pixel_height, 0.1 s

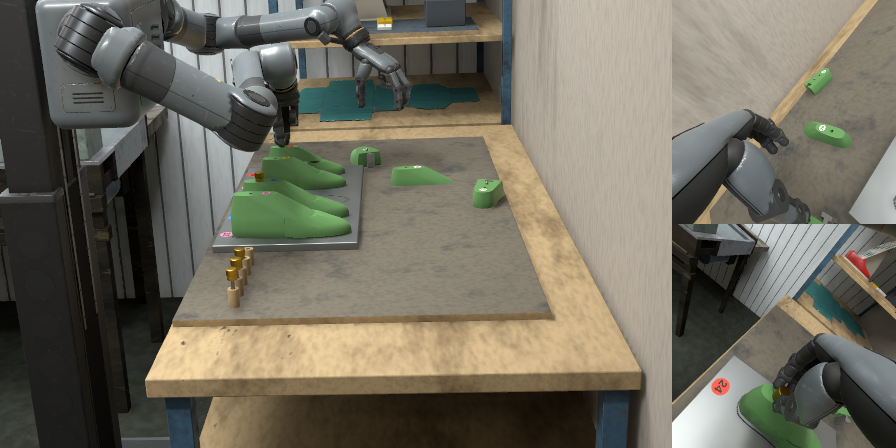R -147 526 2136, 0 100 2, 3 -2 100, 6, tips 14 36 123, 25 59 125, 6 58 125, -14 43 56. L 80 464 2185, 0 100 0, -92 0 40, 74, tips 17 -1 123, 28 -92 125, 6 -92 125, -13 -40 66. Base. Camera 634, -1 32 95, 100 4 0

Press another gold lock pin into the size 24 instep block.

R280139106500500500494t502513496i499493498m500494497r500500500 L380102170500500500501t500500500i500500500m500499500r500500500 B500500500
